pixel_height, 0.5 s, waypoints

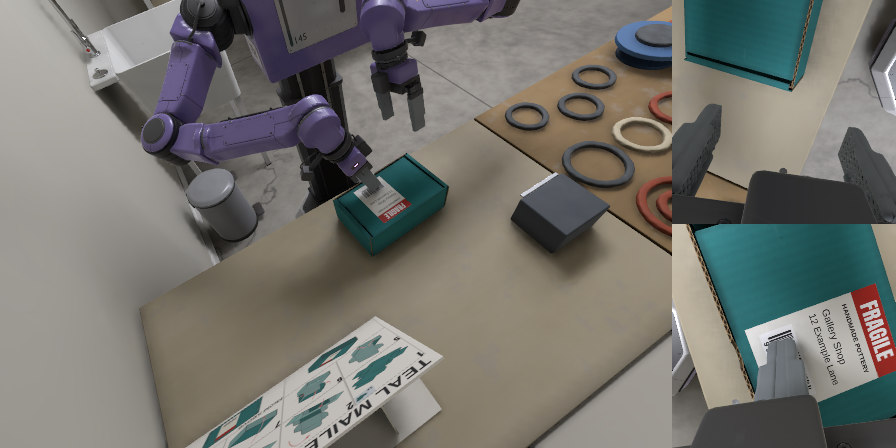R -4 563 476, 45 89 -1, 40 -21 -89, 0. L 74 485 588, 16 96 -23, -55 27 79, 94. Base. Camera 653, -13 83 55, 99 15 0

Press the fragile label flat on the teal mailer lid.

R370178108500500501519 L402118167500500500500 B500500500
